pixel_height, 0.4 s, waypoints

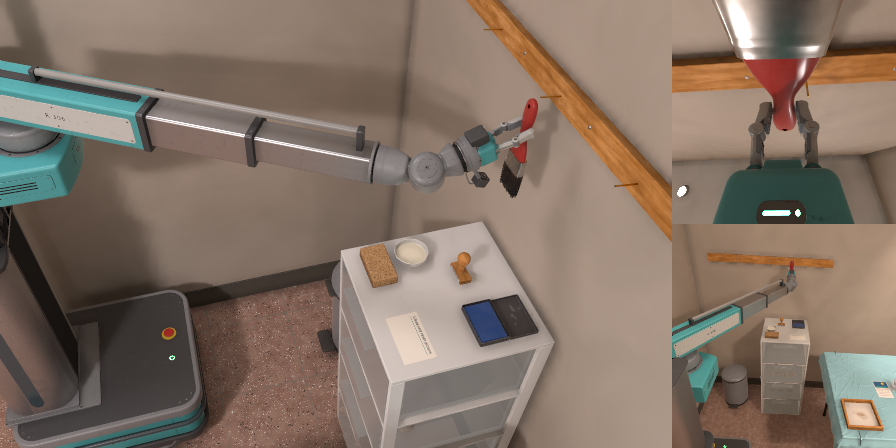R 353 751 960, 90 -34 26, -28 0 96, 26. Camera 1455, 1 73 69, 100 -1 0

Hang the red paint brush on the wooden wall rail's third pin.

R519119694498500506474
